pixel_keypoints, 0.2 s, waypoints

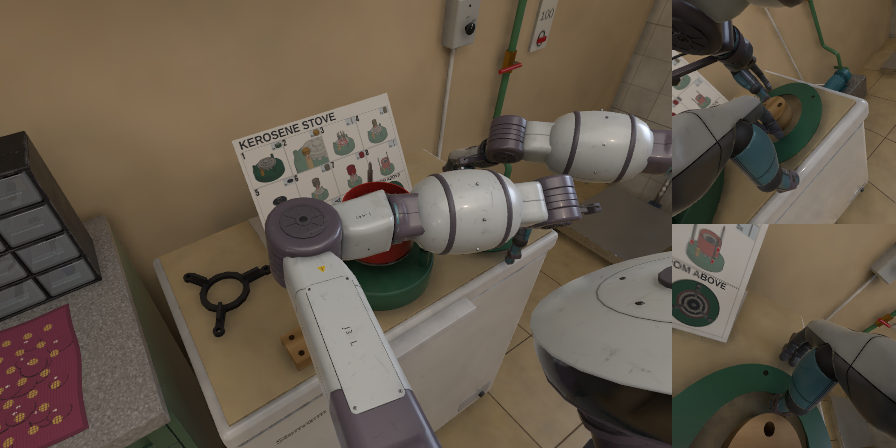R 338 -91 1116, 5 74 67, -22 -65 73, 66, tips 21 15 153, 34 101 155, 9 101 155. L 386 46 953, 5 74 67, 22 65 -73, 43, tips 22 -15 153, 22 -101 155, 8 -55 93. Camera 720, -5 -75 -66

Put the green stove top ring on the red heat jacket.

R628395501629465498613435503t500500500i500500500m500500500 L675470502670545499654513504t500499500i499500500m500500500
